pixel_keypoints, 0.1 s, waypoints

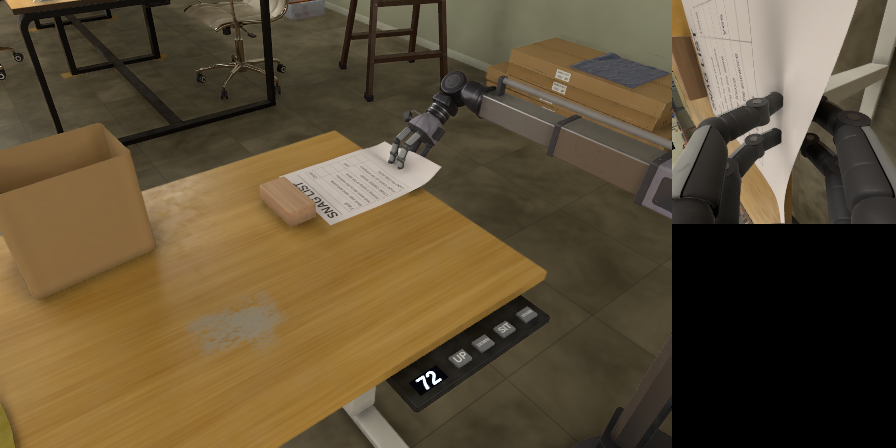R 165 -159 1335, -62 78 4, 53 37 76, 0, tips 18 -7 146, 18 8 146, -18 4 145, -18 -9 145. Camera 1515, 1 -79 -61

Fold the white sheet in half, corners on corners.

R589355500t500507497i500490496m500492497r500507497
